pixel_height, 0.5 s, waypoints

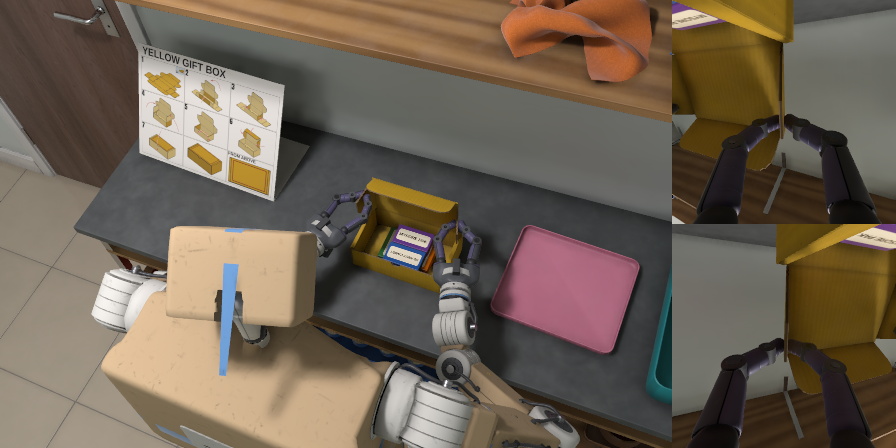R 115 1241 808, 13 0 99, -99 0 13, 0, tips 0 -6 145, 0 8 145. L -83 1243 900, 69 1 72, -72 0 69, 0, tips 0 6 145, 0 -8 145. Base. Camera 1397, -9 83 56, 99 11 0

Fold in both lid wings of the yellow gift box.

R448227152500507500500t500511494i500484492 L368203151500491500500t500488494i500516492 B500500500
